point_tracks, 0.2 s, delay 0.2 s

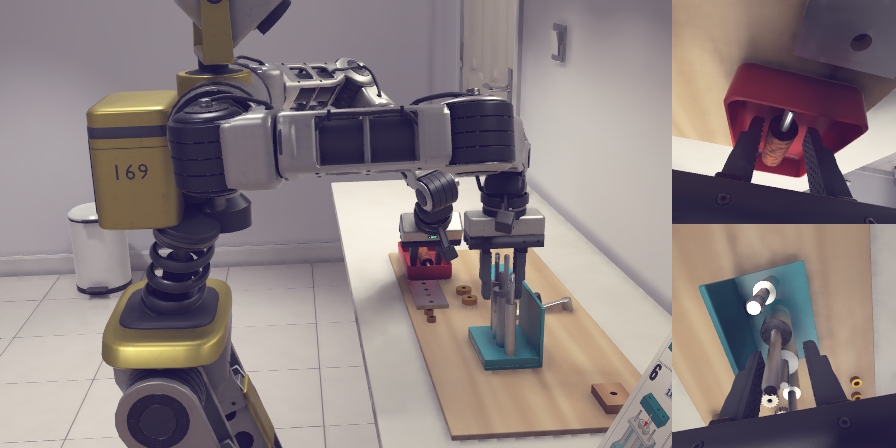R 251 100 1284, 2 96 29, -100 4 -4, 36. L 174 70 1645, -1 61 79, -100 4 -4, 37. Base. Camera 581, -3 -96 -29
0: (503.2, 212.6, 1.249)
1: (518.9, 288.0, 1.285)
2: (482.2, 289.5, 1.282)
10: (430.8, 220.9, 1.550)
11: (410.2, 259.4, 1.644)
12: (439.3, 258.2, 1.646)
base: (0.000, 0.000, 0.000)

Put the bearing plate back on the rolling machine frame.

0: (504.1, 165.8, 1.227)
1: (520.1, 243.7, 1.263)
2: (482.8, 245.2, 1.261)
10: (430.5, 193.8, 1.525)
11: (404.0, 239.0, 1.612)
12: (446.2, 237.3, 1.615)
